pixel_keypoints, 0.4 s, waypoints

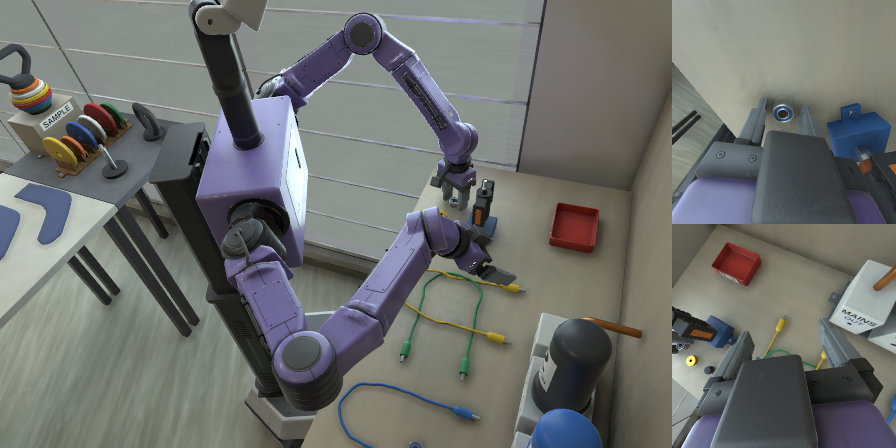R 328 74 995, 78 30 55, 23 69 -69, 94. L 328 -66 1331, 14 68 72, 57 54 -62, 46. Base. Camera 1838, -14 -68 -72

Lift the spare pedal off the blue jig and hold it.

R620528500 L624343400631410405612393408
